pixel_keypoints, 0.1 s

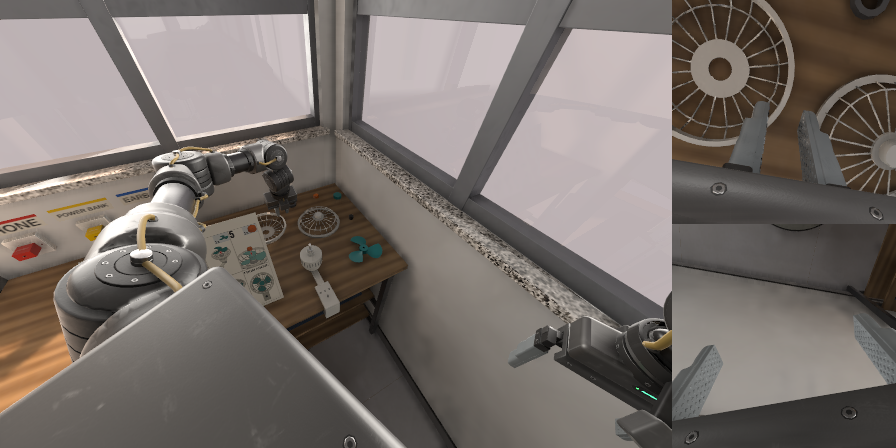R 312 224 302, 0 71 70, -77 -45 45, 110. L -216 -51 898, -16 47 87, 88 -33 34, 26. Base. Head 40 45. Camera 708, 0 -71 -70

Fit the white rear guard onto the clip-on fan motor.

R819713498 L444453505451477504440482504 B500500500
